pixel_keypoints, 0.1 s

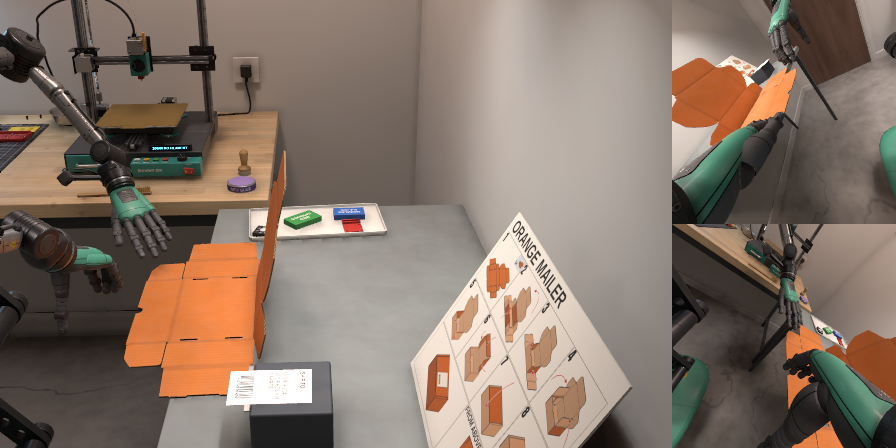R -418 132 1266, 2 87 49, 25 -48 84, 96, tips 15 -18 120, 21 99 126, 4 99 125, -12 100 122, -27 95 107. L -420 61 1587, 11 96 27, -54 -17 82, 28, tips 56 -104 74, 27 -141 100, 5 -153 102, -18 -144 97, -40 -123 85. Base. Camera 1571, -1 -91 -41

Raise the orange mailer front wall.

R236524500231645503266590498t500511504i500495500m500495500r500495500l500500500 L273475492280555493290563490t500500500i500499498m500501501l500500499 B500500500
